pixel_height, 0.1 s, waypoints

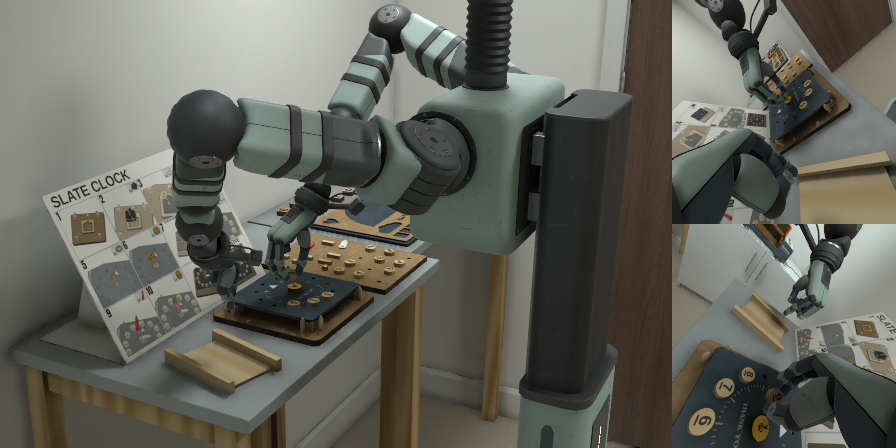R -79 652 1565, 1 100 0, -84 1 -54, 16, tips 12 25 104, 20 53 105, 5 54 105, -8 35 50. L -173 646 1410, 0 100 0, -15 0 -99, 0, tips 18 -37 67, 14 -40 105, 5 -36 62, -8 -34 55. Base. Camera 741, 0 34 94, 100 0 0

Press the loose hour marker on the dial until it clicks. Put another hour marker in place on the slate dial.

R274286073500524500486t501506498i499497499m500498499r500499501 L227304095500501500500t500500500i500500500m500500500r500501501 B501500500
